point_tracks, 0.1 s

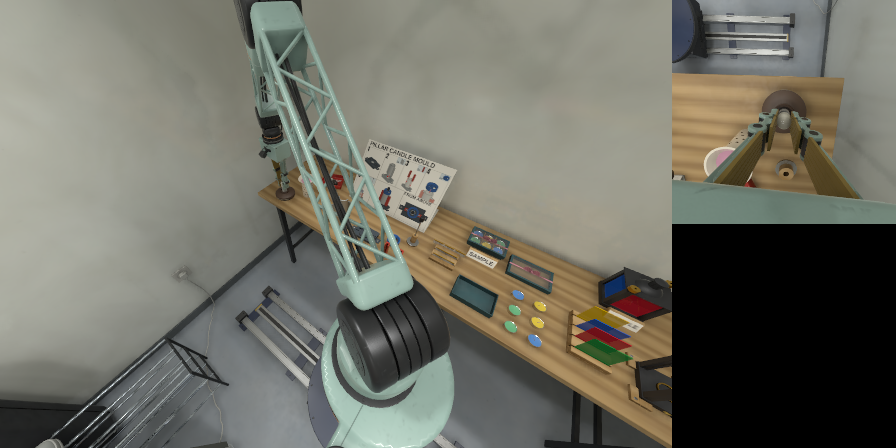R -272 -211 1156, 0 66 75, -72 -52 46, 25. Camera 1586, 0 -66 -75
0: (277.7, 162.0, 1.067)
1: (284.9, 184.0, 1.146)
2: (279.6, 180.3, 1.167)

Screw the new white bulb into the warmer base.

0: (277.7, 162.0, 1.067)
1: (284.5, 183.7, 1.148)
2: (280.0, 180.5, 1.165)
